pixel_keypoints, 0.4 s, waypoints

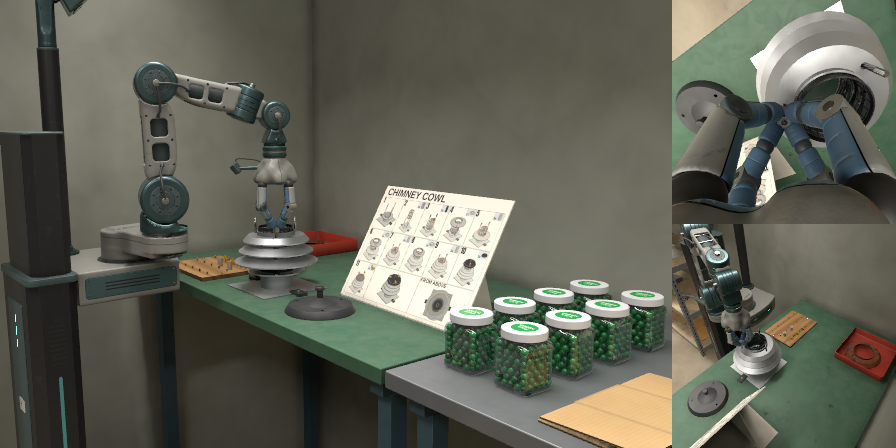R -150 -7 1745, 1 99 15, 62 -12 77, 9, tips 0 -14 157, 14 0 157, 0 14 157, -14 0 157. Base. Camera 437, -1 -99 -15

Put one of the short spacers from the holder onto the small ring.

R439425500435498499445496502t500499500i501500500m500501500r499500500 B500500500
